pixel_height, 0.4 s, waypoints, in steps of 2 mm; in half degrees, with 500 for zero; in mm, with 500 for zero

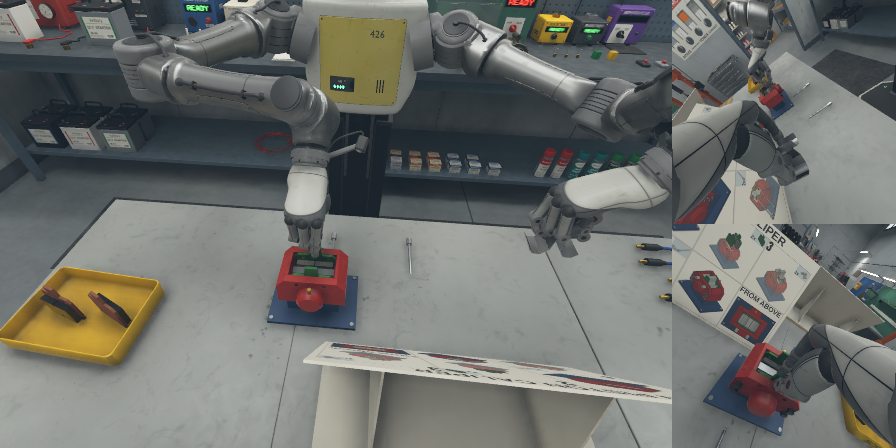R -33 454 409, 0 100 -9, -15 -8 -99, 0, tips 17 41 134, 18 60 136, 7 49 68, -11 46 60. L 358 386 373, 0 100 0, 100 0 -9, 2, tips 18 -38 122, 20 -64 124, 7 -48 68, -11 -46 60. Camera 1463, 1 69 72, 100 -1 0

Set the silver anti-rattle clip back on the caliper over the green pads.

R313242511500500500506t499492500i499508499m500499505r500498504 L492227545500500500498t508477489i503521488m500500500r500501501
